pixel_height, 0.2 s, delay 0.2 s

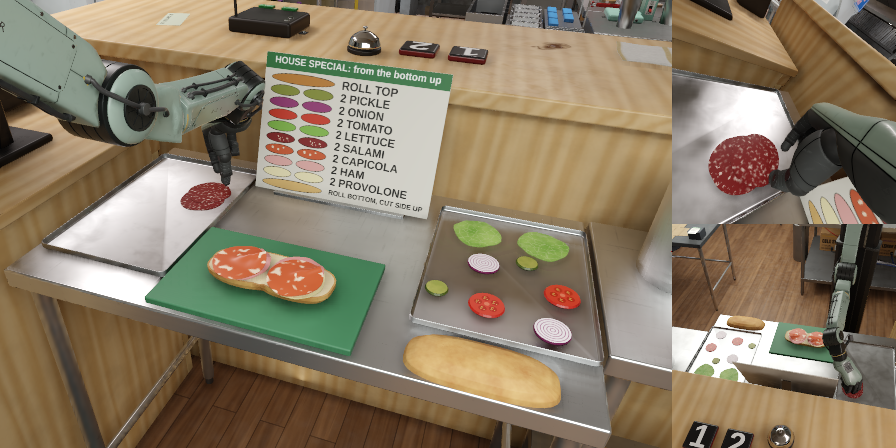R -236 555 1057, 0 100 0, -46 0 89, 22, tips 19 27 149, 20 84 150, 8 53 89, -13 48 80. Base. Camera 609, 2 54 84, 100 -4 0

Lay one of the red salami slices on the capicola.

R220184020500500500501t500500500i500500500m500500500r500500499
